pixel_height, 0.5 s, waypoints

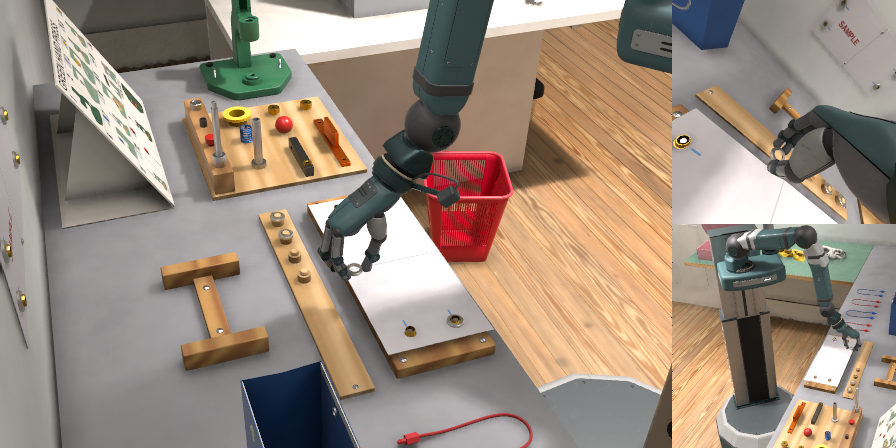R 26 753 927, 0 100 0, -95 0 -32, 18, tips 15 30 124, 24 63 125, 7 63 125. Base. Camera 811, 0 59 81, 100 0 0

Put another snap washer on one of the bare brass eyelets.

R405303055500479500485t501506499i499497499m500498499 B500500500
